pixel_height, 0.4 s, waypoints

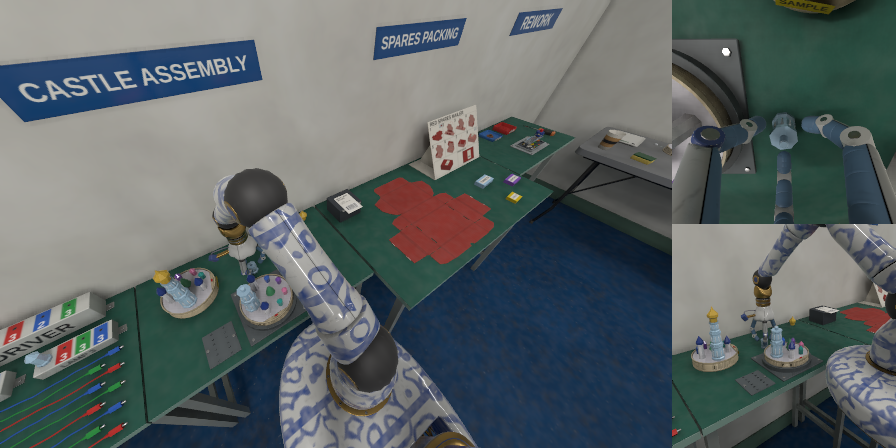R -309 699 448, -1 100 -1, -8 0 100, 48, tips 0 -32 147, 27 16 147, -27 16 146. Base. Camera 739, 0 73 68, 100 0 0

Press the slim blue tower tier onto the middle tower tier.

R251265030500500500499t500500500i501500500m499500500 B500500500
